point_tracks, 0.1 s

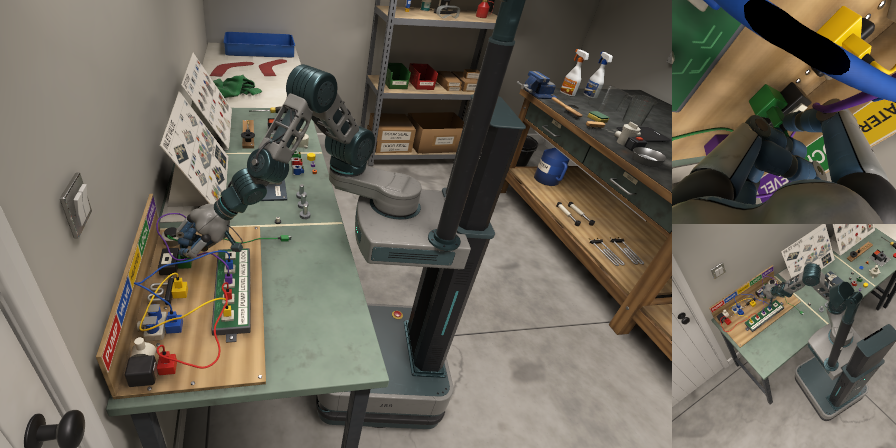R -407 67 1147, -73 62 29, -65 -51 -56, 0, tips 0 21 128, 12 0 150, 0 -19 96, -12 0 150. Base. Camera 834, 8 -80 -59
0: (211.5, 220.4, 1.112)
1: (185.5, 250.0, 1.153)
2: (179.1, 246.4, 1.141)
3: (0.000, 0.021, 0.128)
4: (0.012, 0.000, 0.150)
5: (0.000, -0.019, 0.096)
6: (-0.012, 0.000, 0.150)
base: (0.000, 0.000, 0.000)

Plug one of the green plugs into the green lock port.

0: (211.7, 221.0, 1.113)
1: (185.9, 250.6, 1.154)
2: (179.4, 247.0, 1.143)
3: (0.000, 0.028, 0.122)
4: (0.021, 0.000, 0.150)
5: (0.000, -0.023, 0.099)
6: (-0.022, 0.000, 0.150)
